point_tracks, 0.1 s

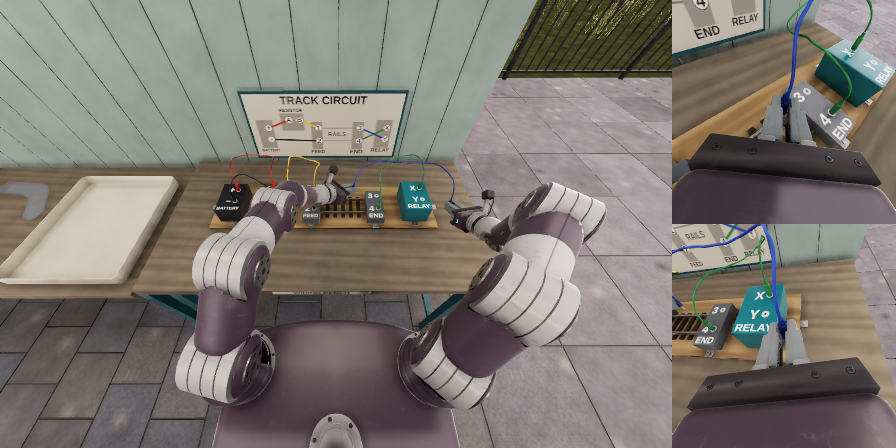R 402 -64 817, -18 -45 88, 98 -15 12, 12. L 62 -138 922, 67 -22 71, 66 62 -43, 12. Base. Camera 776, 0 -59 -81
0: (473.5, 219.7, 0.711)
1: (445.4, 205.4, 0.815)
2: (453.7, 204.2, 0.818)
10: (329.8, 192.0, 0.837)
11: (353.4, 190.4, 0.915)
12: (348.0, 186.0, 0.928)
base: (0.000, 0.000, 0.000)

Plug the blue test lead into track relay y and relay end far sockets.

0: (473.7, 220.4, 0.716)
1: (448.0, 205.1, 0.819)
2: (453.3, 204.3, 0.821)
10: (331.7, 192.6, 0.844)
11: (354.3, 189.6, 0.923)
12: (350.8, 186.8, 0.932)
